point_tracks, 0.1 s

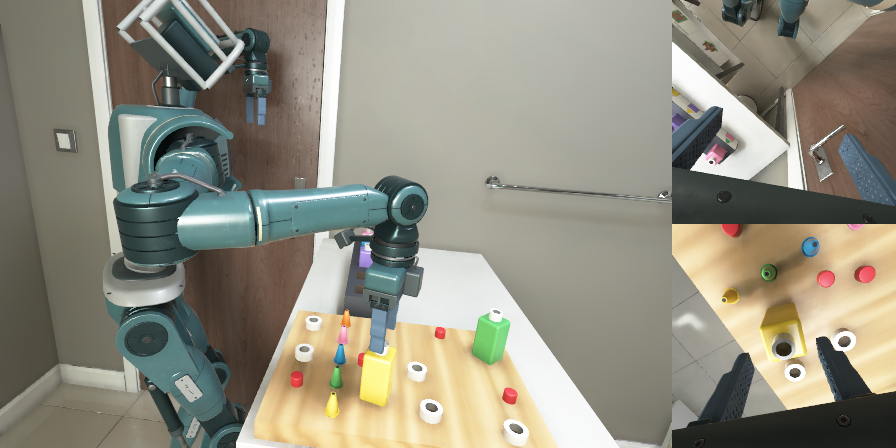R 73 166 582, -7 95 30, 38 -25 89, 60. L -236 -305 1105, -7 95 29, -45 -29 84, 110. Base. Camera 479, 7 -95 -29
0: (391.2, 258.9, 0.546)
1: (375.3, 344.8, 0.546)
2: (389.2, 318.6, 0.617)
10: (254.6, 74.9, 1.070)
11: (248.5, 117.5, 1.160)
12: (260.7, 120.0, 1.050)
base: (0.000, 0.000, 0.000)

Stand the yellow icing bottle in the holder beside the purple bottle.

0: (390.8, 260.5, 0.548)
1: (374.9, 346.2, 0.548)
2: (388.9, 320.1, 0.618)
10: (254.5, 74.9, 1.070)
11: (248.5, 117.5, 1.160)
12: (260.7, 120.0, 1.050)
